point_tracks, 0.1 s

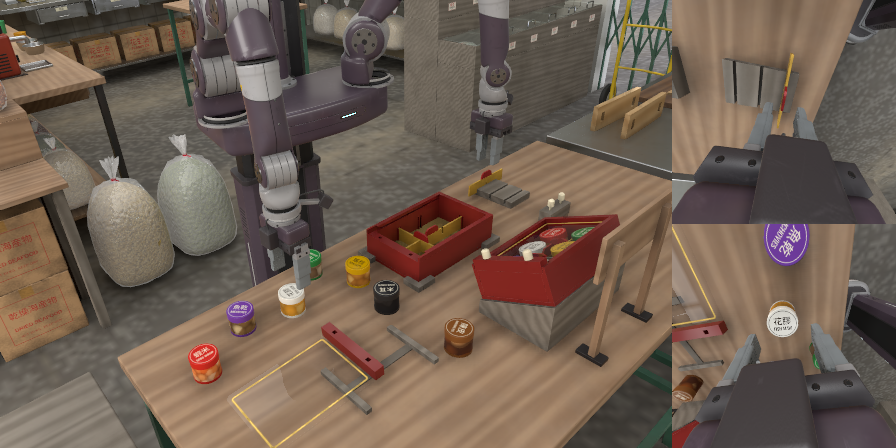R -89 93 1084, 6 85 52, -64 -37 68, 74. L 397 -174 1454, 6 86 51, -64 -36 68, 32. Base. Camera 731, -7 -85 -52
0: (282.3, 218.3, 1.021)
1: (303.7, 281.5, 1.052)
2: (275.6, 260.9, 1.115)
10: (491.0, 112.2, 1.392)
11: (479.0, 153.4, 1.471)
12: (495.4, 159.0, 1.436)
base: (0.000, 0.000, 0.000)

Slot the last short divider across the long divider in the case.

0: (282.2, 218.3, 1.021)
1: (303.6, 281.6, 1.052)
2: (275.5, 260.9, 1.115)
10: (490.7, 114.1, 1.394)
11: (479.0, 155.1, 1.474)
12: (495.3, 160.7, 1.439)
